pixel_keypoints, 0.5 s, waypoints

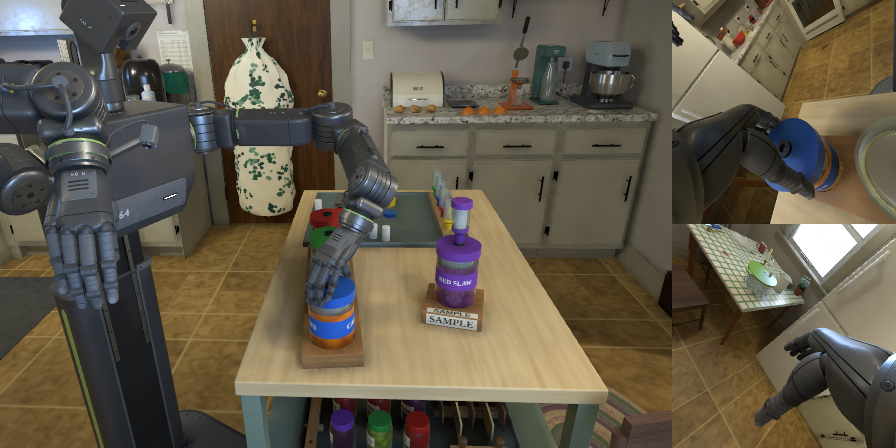R -253 56 551, 3 92 40, 33 36 -87, 81, tips 13 -10 103, 18 89 104, 3 90 105, -11 90 102, -24 88 86. L -10 117 894, 3 92 40, 74 -28 60, 81, tips 15 9 104, 16 -86 105, 1 -85 105, -11 -82 103, -23 -77 91. Base. Camera 1447, -2 -92 -39

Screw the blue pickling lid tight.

R251419499279544499272606499 L492513506514592493472611520t500440494i500532502m502522498r501506501l500499499 B500500500
